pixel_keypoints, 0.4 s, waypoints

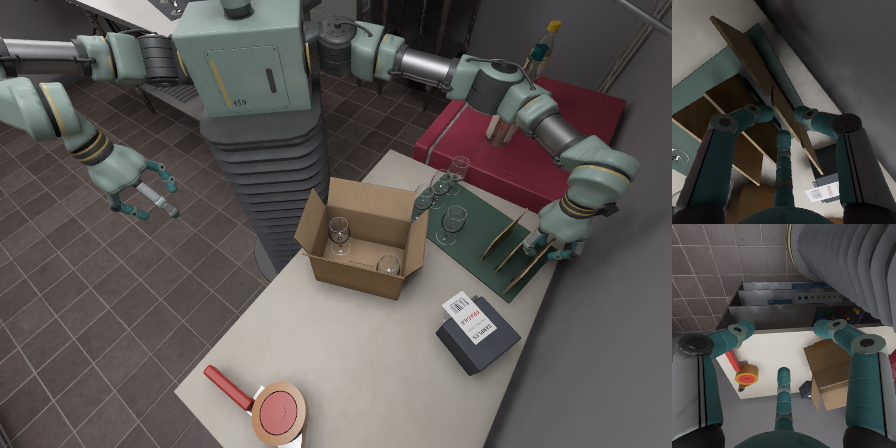R -370 -41 647, 27 54 80, 89 -47 1, 75, tips 0 -45 146, 40 23 146, -39 23 146. L 479 58 705, 11 60 80, 64 57 -52, 28, tips 0 22 147, 19 -11 147, -19 -11 147. Base. Camera 754, -6 -55 -83

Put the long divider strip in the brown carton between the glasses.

R279412500306486500347453500i500500500m500500500 L731490499713544502697529495t500495500i496503500m504503500 B500500500
